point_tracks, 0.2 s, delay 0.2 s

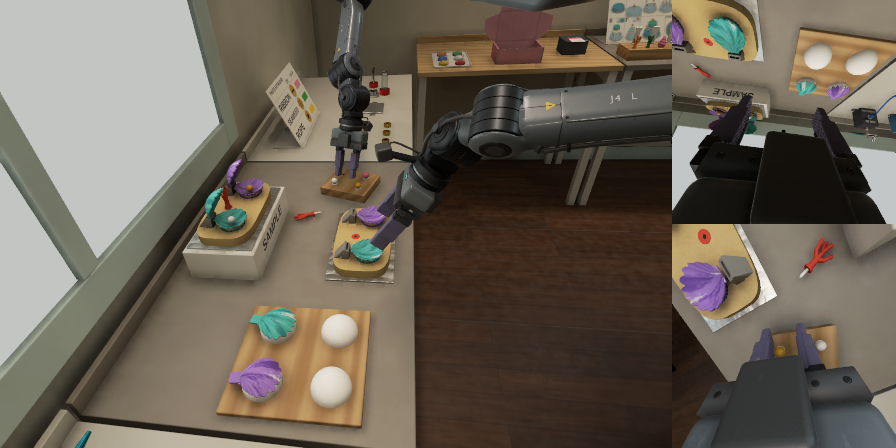R 28 -150 1175, -10 94 32, -90 -23 38, 34. L 87 1 746, -49 62 61, -21 60 -77, 88. Base. Camera 690, -8 -80 -60
0: (349.4, 129.7, 1.136)
1: (353.2, 173.3, 1.165)
2: (336.4, 170.0, 1.186)
10: (422.4, 178.5, 0.672)
11: (378.6, 242.1, 0.704)
12: (385.4, 206.8, 0.788)
base: (0.000, 0.000, 0.000)

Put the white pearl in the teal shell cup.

0: (349.7, 127.9, 1.163)
1: (346.8, 170.7, 1.189)
2: (333.4, 165.0, 1.219)
10: (422.4, 178.6, 0.672)
11: (378.7, 242.1, 0.704)
12: (385.5, 206.9, 0.788)
